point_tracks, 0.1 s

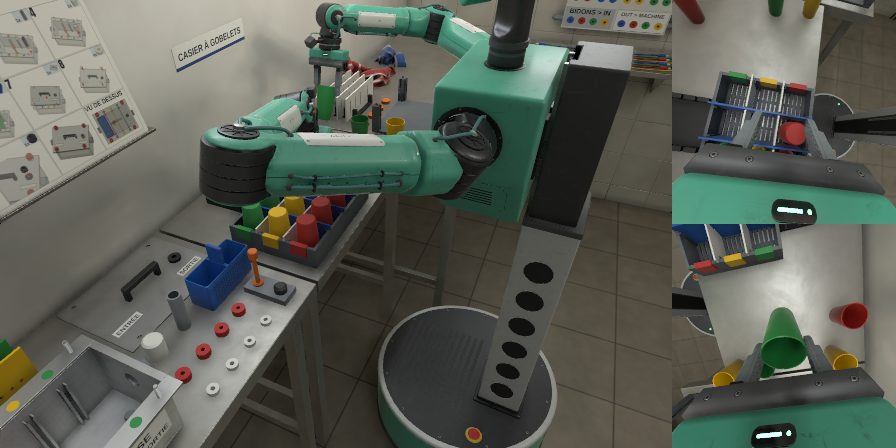R -27 -410 1426, -6 89 45, -90 -24 36, 57. L -34 -172 1180, 28 35 89, 90 23 -37, 64. Base. Camera 1618, -4 -79 -61
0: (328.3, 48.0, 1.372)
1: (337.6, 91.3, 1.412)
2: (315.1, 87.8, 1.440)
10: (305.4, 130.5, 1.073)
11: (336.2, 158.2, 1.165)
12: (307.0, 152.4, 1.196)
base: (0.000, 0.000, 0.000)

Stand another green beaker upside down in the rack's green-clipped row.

0: (330.3, 50.0, 1.364)
1: (335.5, 93.6, 1.388)
2: (315.6, 90.7, 1.412)
10: (298.4, 132.6, 1.067)
11: (332.7, 152.9, 1.162)
12: (303.5, 147.2, 1.194)
